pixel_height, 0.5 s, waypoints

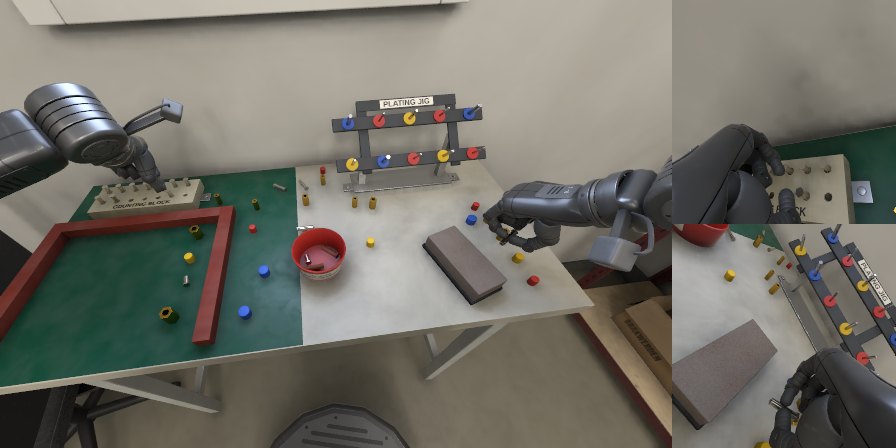R 283 361 267, 10 99 8, -62 0 79, 0, tips 18 36 106, 19 54 107, 7 44 65, -10 41 57, -22 41 52. L -366 342 407, -2 100 9, 58 8 -81, 7, tips 17 -31 106, 18 -63 108, 6 -44 74, -10 -40 66, -21 -39 60. Base. Camera 407, -2 76 65, 100 2 0

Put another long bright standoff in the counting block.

R463240059494438504500t500502499i500498499m500500502r500501502l500500501 L159181064500500500501t500500500i500500499m500500500r500500500l500500500 B500500500
